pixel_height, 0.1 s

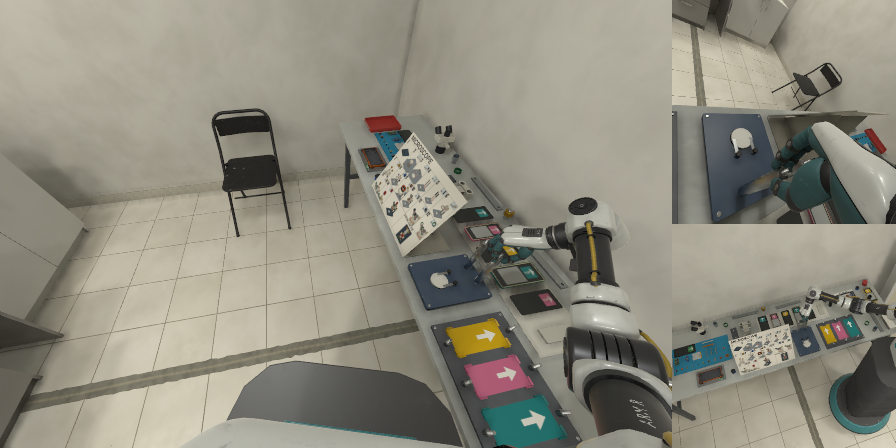R 473 606 389, -4 100 4, -83 -6 56, 10, tips 15 32 124, 25 55 126, 6 59 126, -10 43 56, -22 42 51. Base. Camera 783, 0 76 65, 100 0 0

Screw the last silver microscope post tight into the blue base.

R498258173500500500490t502520493i497490496m500488494r501500500l500500500 B500500500
